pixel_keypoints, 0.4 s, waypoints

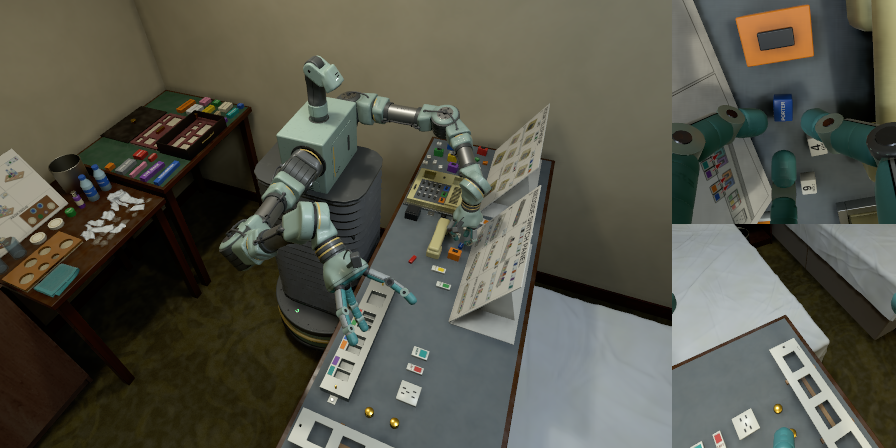R 77 190 851, 54 83 -17, -82 56 13, 142, tips 0 -82 147, 71 41 147, -71 41 147. L 444 48 1511, 5 70 72, -99 -7 14, 27, tips 0 22 147, 19 -10 146, -18 -11 147. Base. Camera 1182, -6 -70 -71

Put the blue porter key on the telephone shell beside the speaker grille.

R505567500572610500504675500t500500500m500500500 L630491517616526516633528515t500500500i500499500m500501500 B500500500
